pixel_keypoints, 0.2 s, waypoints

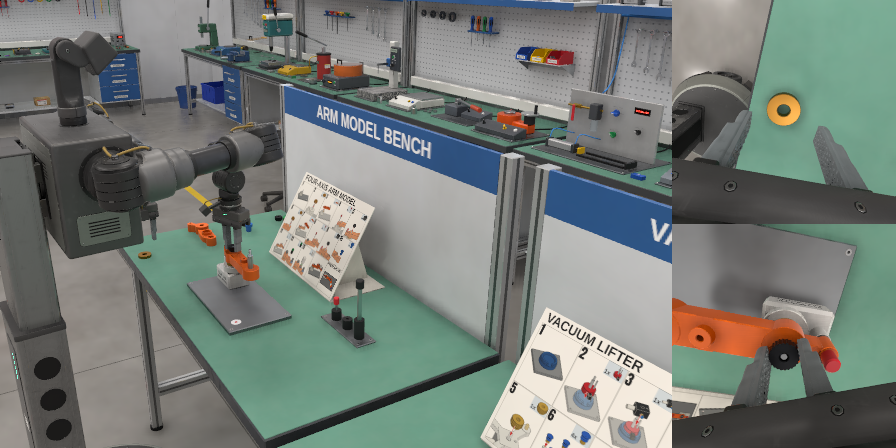R -305 65 1978, 0 93 36, -80 -21 56, 29. L -644 48 2226, 1 93 36, 83 -21 52, 66. Base. Camera 907, 0 -93 -36

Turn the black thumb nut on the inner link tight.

R394474500405535498389528502 L303470500320516500295524500
